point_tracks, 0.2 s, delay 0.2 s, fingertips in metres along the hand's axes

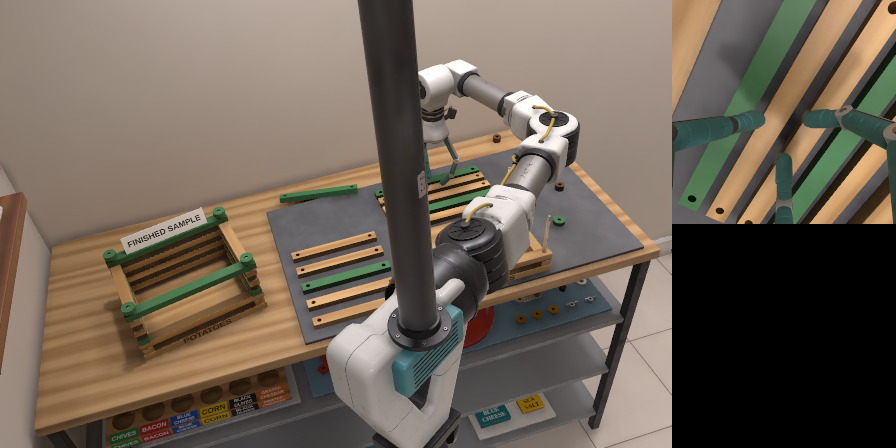R 260 -117 1725, 11 74 66, 26 62 -74, 39, tips 0 -26 199, 22 13 199, -23 13 199. Base. Camera 1144, -11 -74 -66
0: (431.3, 142.7, 1.646)
1: (427.5, 173.5, 1.747)
2: (435.7, 185.9, 1.703)
3 thumb: (0.000, -0.026, 0.199)
4 index: (0.022, 0.013, 0.199)
5 middle: (-0.023, 0.013, 0.199)
base: (0.000, 0.000, 0.000)

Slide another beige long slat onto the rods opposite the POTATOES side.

0: (431.2, 142.3, 1.647)
1: (427.5, 172.7, 1.748)
2: (435.6, 185.3, 1.705)
